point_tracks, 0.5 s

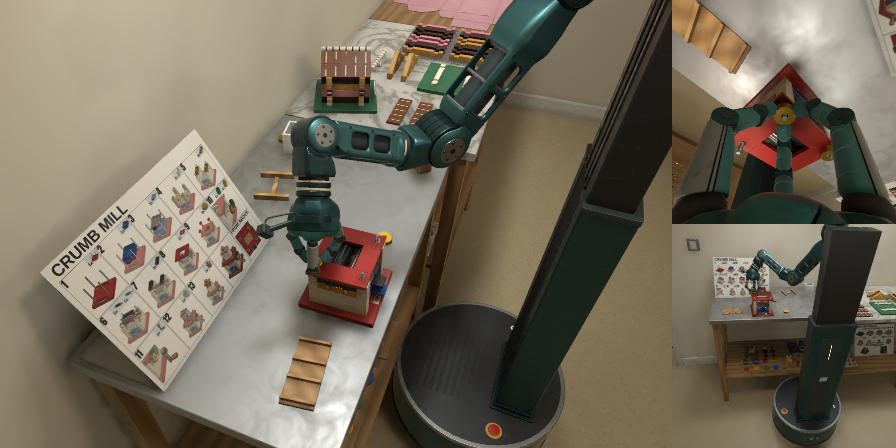R -38 70 952, 1 72 69, 5 -69 72, 20, tips 0 -18 152, 17 10 151, -14 8 151. Base. Camera 1700, 0 -72 -69
0: (312.7, 213.2, 0.869)
1: (314.2, 267.8, 0.938)
2: (315.9, 252.1, 0.967)
3: (0.000, -0.018, 0.152)
4: (0.017, 0.010, 0.151)
5: (-0.014, 0.008, 0.151)
base: (0.000, 0.000, 0.000)

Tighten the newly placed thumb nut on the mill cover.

0: (312.4, 212.4, 0.869)
1: (310.7, 263.2, 0.945)
2: (318.4, 255.3, 0.959)
3: (0.000, 0.004, 0.139)
4: (-0.011, -0.007, 0.132)
5: (0.013, -0.007, 0.132)
